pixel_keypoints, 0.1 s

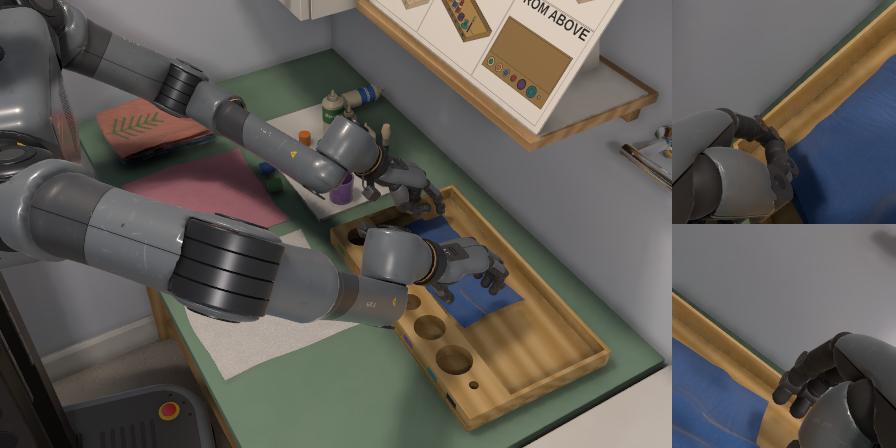R 201 96 1196, 24 61 75, 85 -50 14, 44, tips 17 16 124, 26 77 125, 6 77 124, -15 77 121. L 127 -16 1389, 4 71 70, -92 30 -25, 0, tips 35 -77 94, 30 -110 120, 6 -40 65, -13 -38 60. Camera 991, -1 -72 -69

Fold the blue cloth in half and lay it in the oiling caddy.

R617522500609607500645573500t500500500i500501500m500501500r500500500 L561405497555483497566479497t500500501i500500500m500501500r500501500
